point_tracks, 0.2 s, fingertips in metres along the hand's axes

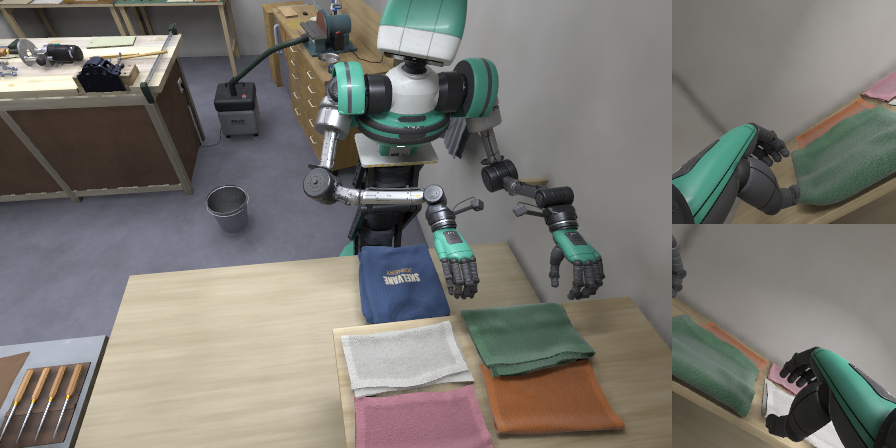R 295 147 773, 10 96 26, 11 25 -96, 53, tips 15 13 124, 21 81 125, 4 81 125, -13 81 121, -27 84 109. L 540 151 774, 0 95 30, -12 -30 95, 41, tips 15 -19 124, 21 -75 125, 4 -75 125, -12 -75 122, -27 -77 109. Base. Camera 1126, 2 -64 -77
0: (460.2, 236.9, 0.741)
1: (453.0, 278.7, 0.808)
2: (468.0, 292.2, 0.738)
3 thumb: (0.015, 0.013, 0.124)
4 index: (0.021, 0.081, 0.125)
5 middle: (0.004, 0.081, 0.125)
6 ring: (-0.013, 0.081, 0.121)
7 little: (-0.027, 0.084, 0.109)
10: (574.9, 239.5, 0.738)
11: (553.8, 281.0, 0.803)
12: (573.9, 293.6, 0.745)
13 thumb: (0.015, -0.019, 0.124)
14 index: (0.021, -0.075, 0.125)
15 middle: (0.004, -0.075, 0.125)
16 ring: (-0.012, -0.075, 0.122)
17 little: (-0.027, -0.077, 0.109)
base: (0.000, 0.000, 0.000)

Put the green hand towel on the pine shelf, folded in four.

0: (460.1, 236.4, 0.739)
1: (452.3, 277.8, 0.807)
2: (467.3, 291.7, 0.737)
6 ring: (-0.013, 0.082, 0.122)
10: (575.9, 239.4, 0.735)
11: (554.4, 280.7, 0.801)
12: (574.3, 293.5, 0.744)
